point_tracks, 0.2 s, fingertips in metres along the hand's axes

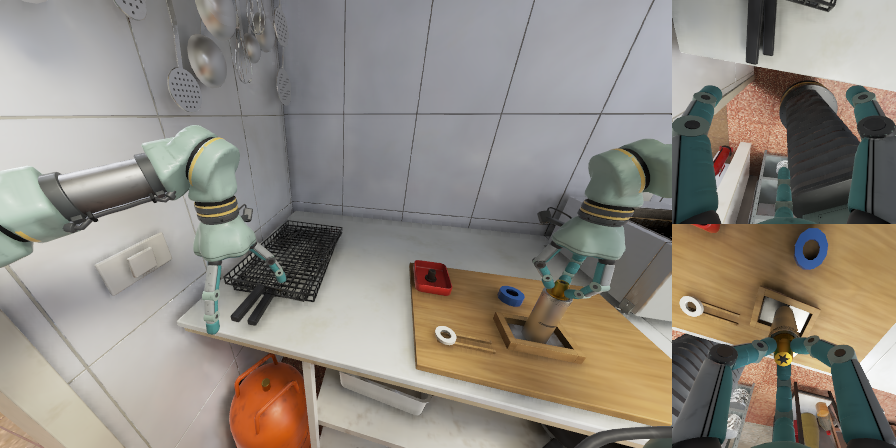R 465 126 462, 0 90 44, 91 18 -36, 20, tips 0 -18 145, 15 9 145, -16 9 146. L -186 123 424, 0 90 44, 90 -19 39, 142, tips 0 82 147, 71 -41 147, -71 -41 147. Base. Camera 499, 0 -90 -44
0: (590.2, 233.2, 0.409)
1: (548.4, 281.5, 0.469)
2: (573.4, 287.0, 0.455)
3 thumb: (0.000, -0.018, 0.145)
4 index: (0.015, 0.009, 0.145)
5 middle: (-0.016, 0.009, 0.146)
10: (222.8, 232.0, 0.371)
11: (279.4, 275.9, 0.455)
12: (187.0, 301.8, 0.392)
13 thumb: (0.000, 0.082, 0.147)
14 index: (0.071, -0.041, 0.147)
15 middle: (-0.071, -0.041, 0.147)
base: (0.000, 0.000, 0.000)

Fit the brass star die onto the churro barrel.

0: (595.0, 221.7, 0.398)
1: (549.7, 272.2, 0.460)
2: (579.3, 278.4, 0.443)
3 thumb: (0.000, -0.022, 0.145)
4 index: (0.018, 0.010, 0.145)
5 middle: (-0.019, 0.011, 0.146)
10: (222.6, 232.0, 0.371)
11: (279.4, 275.9, 0.455)
12: (186.9, 301.9, 0.392)
